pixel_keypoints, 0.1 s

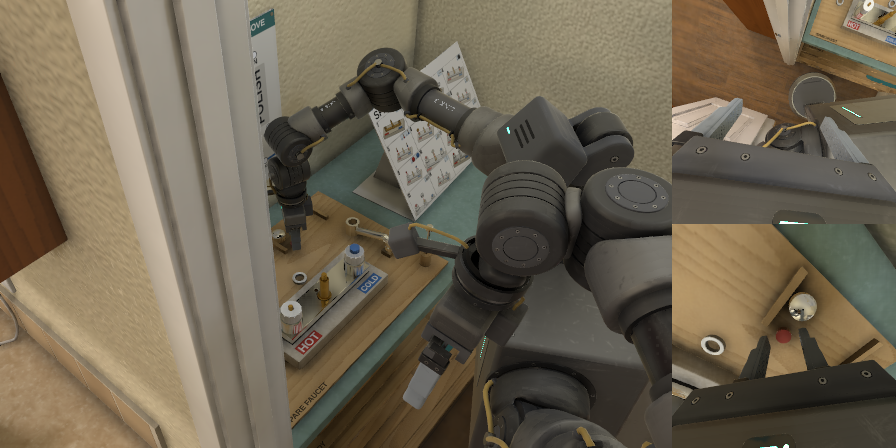R -98 32 1547, 1 72 69, -20 -68 71, 41. L 112 139 686, -20 69 69, 55 -51 66, 110. Base. Camera 1129, 0 -72 -69

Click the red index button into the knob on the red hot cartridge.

R456467506460537505456511505 L646588500 B500500500
